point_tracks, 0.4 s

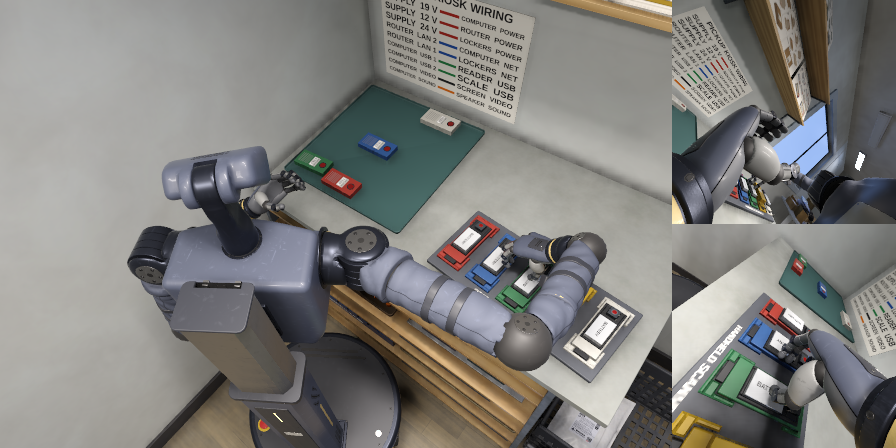R 455 111 1200, 12 55 83, -68 -56 47, 45, tips 15 16 123, 24 76 125, 7 77 125, -10 40 66, -22 39 59. L -117 -72 1158, 64 21 -74, -44 89 -13, 52, tips 15 -14 124, 21 -80 125, 4 -80 125, -12 -81 122, -27 -83 109. Base. Camera 1154, -15 -58 -80
0: (529.2, 243.0, 1.100)
1: (530.6, 276.0, 1.184)
2: (507.7, 260.1, 1.215)
3: (0.015, 0.016, 0.123)
4: (0.024, 0.076, 0.125)
5: (0.007, 0.077, 0.125)
6: (-0.010, 0.040, 0.066)
7: (-0.022, 0.039, 0.059)
10: (259.5, 185.4, 1.246)
11: (279.2, 206.2, 1.153)
12: (292.8, 179.6, 1.162)
13: (0.015, -0.014, 0.124)
14: (0.021, -0.080, 0.125)
15: (0.004, -0.080, 0.125)
16: (-0.012, -0.081, 0.122)
17: (-0.027, -0.083, 0.109)
base: (0.000, 0.000, 0.000)

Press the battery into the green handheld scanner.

0: (528.5, 238.8, 1.097)
1: (532.1, 273.7, 1.177)
2: (507.5, 257.2, 1.211)
3: (0.015, 0.013, 0.126)
4: (0.024, 0.081, 0.125)
5: (0.007, 0.082, 0.125)
6: (-0.010, 0.040, 0.065)
7: (-0.021, 0.039, 0.058)
10: (261.1, 184.8, 1.246)
11: (281.0, 205.6, 1.153)
12: (294.6, 179.1, 1.162)
13: (0.015, -0.013, 0.124)
16: (-0.012, -0.080, 0.122)
17: (-0.028, -0.084, 0.110)
